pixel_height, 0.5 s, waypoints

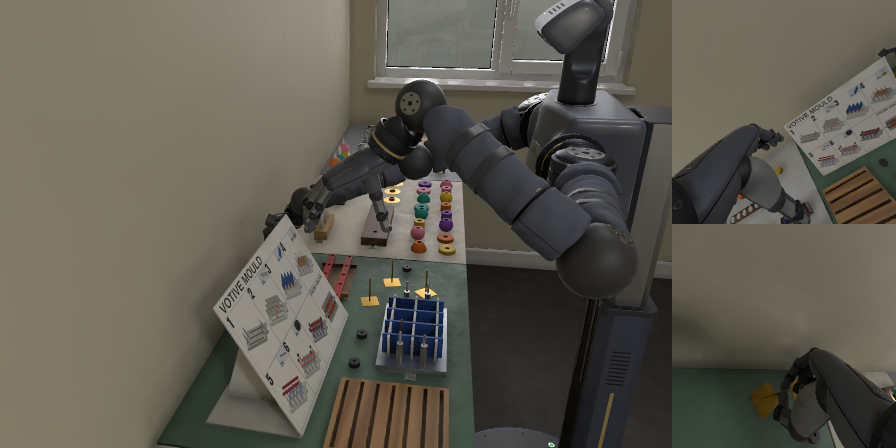R -170 762 1461, 0 100 0, -73 0 69, 0, tips 18 37 107, 19 53 109, 7 44 74, -10 40 66, -22 39 59. L 18 386 861, 0 100 0, 98 0 -17, 96, tips 15 12 123, 21 -106 124, 4 -106 125, -13 -107 122, -28 -104 102. Base. Camera 813, 0 41 91, 100 1 0

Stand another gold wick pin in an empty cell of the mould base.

R276254062t501503498i501497498m500500495r500500495l501500496 L348222427500500500500 B500500500
